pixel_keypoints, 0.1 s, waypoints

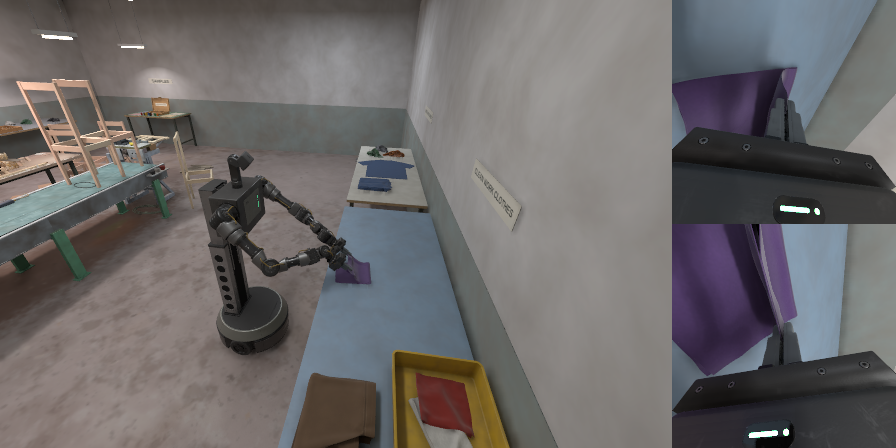R 84 277 1708, 78 54 30, 62 -67 -41, 2. L 87 201 1840, 78 59 21, 62 -67 -40, 2. Base. Camera 1180, 2 -86 -50

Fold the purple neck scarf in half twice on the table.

R495553503511568501512567504 L496530503511544503510546501 B501500500
